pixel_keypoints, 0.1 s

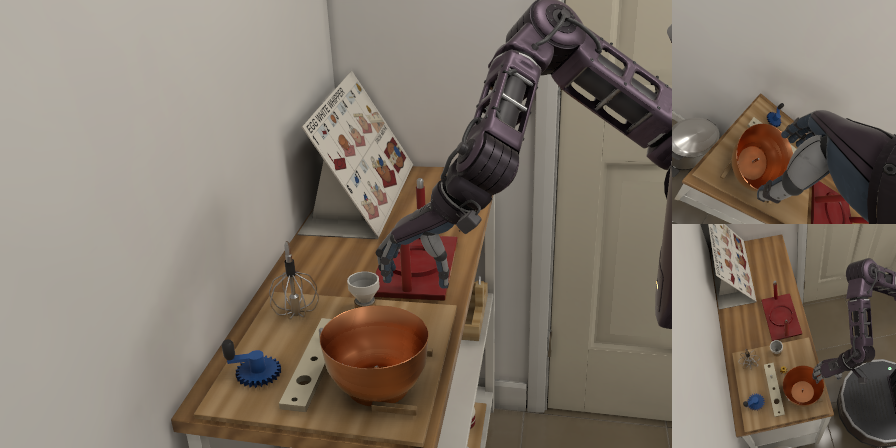R 111 75 1083, 7 89 46, -93 -10 34, 68, tips 13 -1 104, 18 79 105, 3 80 105, -11 80 102, -24 81 89. Base. Camera 806, -9 -89 -45

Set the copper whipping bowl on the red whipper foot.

R581462508602578518554570503t500512500i500489500m500488500r500489500l501486503
